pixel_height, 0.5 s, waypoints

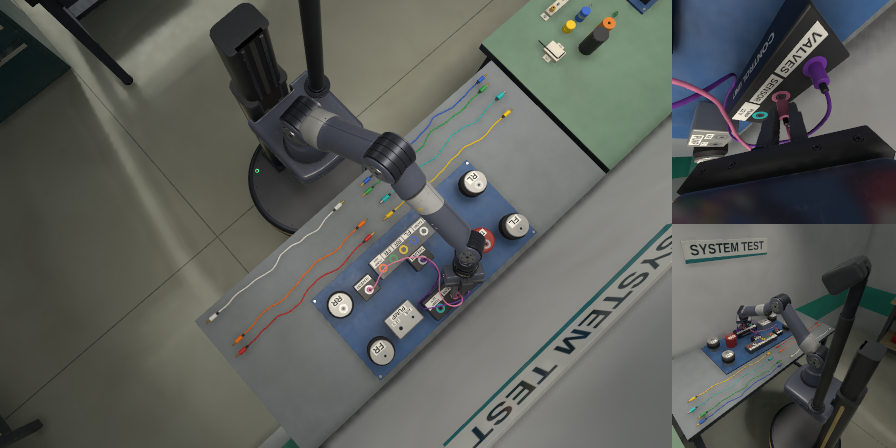R 369 1279 -31, 7 83 -56, 99 -1 11, 15. Base. Camera 1370, 0 99 14, 100 0 0

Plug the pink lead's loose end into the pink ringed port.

R456292081501501500485 B500500500
